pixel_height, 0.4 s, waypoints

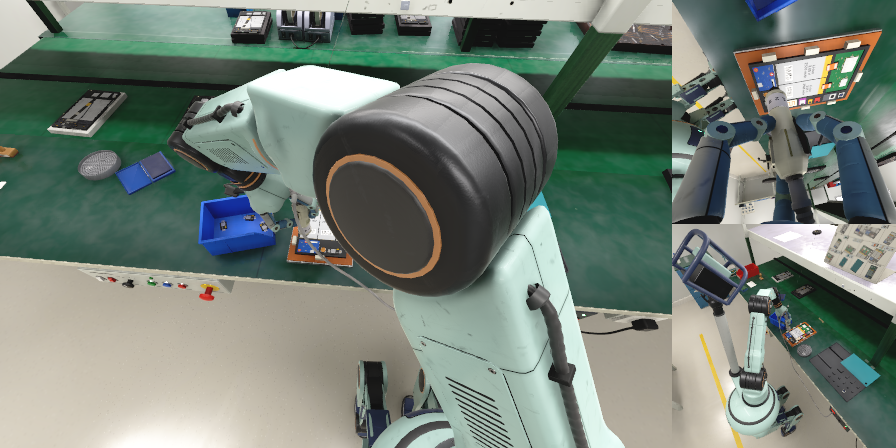R -77 494 334, 43 90 9, 58 -35 73, 30, tips 0 -19 144, 20 13 145, -23 13 145. Base. Head 5 58. Camera 636, 0 85 53, 100 0 0

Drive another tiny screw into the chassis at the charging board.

R328216154502500500487t499507498i490499497m518488491 B500500500
